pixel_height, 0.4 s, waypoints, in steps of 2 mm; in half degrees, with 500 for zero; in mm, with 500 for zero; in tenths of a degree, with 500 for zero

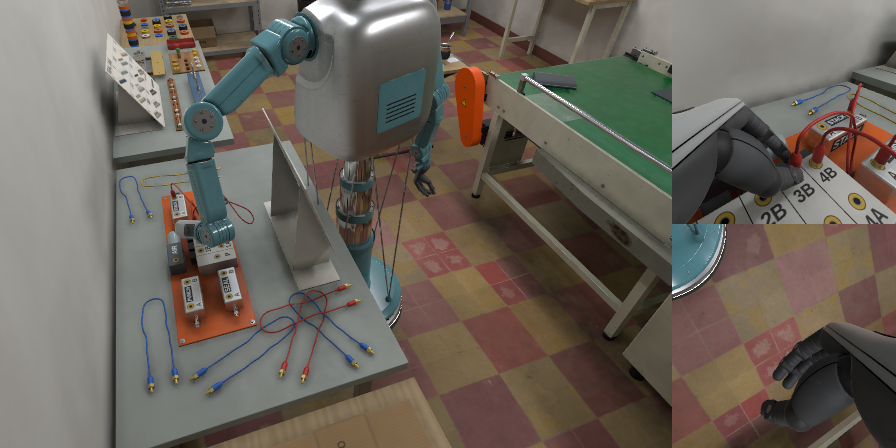R 427 1191 1544, 60 70 -39, -37 67 64, 25, tips 15 27 124, 21 67 125, 4 67 126. L -409 919 1001, -5 70 71, 100 4 4, 0, tips 16 -37 124, 16 -59 125, 7 -45 63. Base. Camera 1795, 1 67 75, 100 -2 0

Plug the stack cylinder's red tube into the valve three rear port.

R429192302500499500501t500500500i500500500m500500499 L195228435501500499499t501484494i503516494 B500500500
